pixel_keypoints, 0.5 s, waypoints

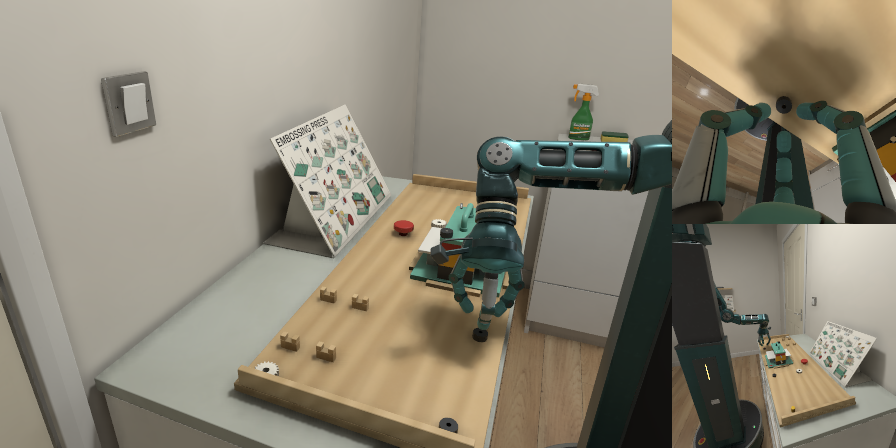R 241 143 782, 1 91 42, 24 -41 88, 35, tips 0 -26 152, 22 13 152, -22 13 152. Base. Camera 528, -1 -91 -42

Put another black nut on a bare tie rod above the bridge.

R651563523643673520642641524t500500500i500500500m500500500 B500500500
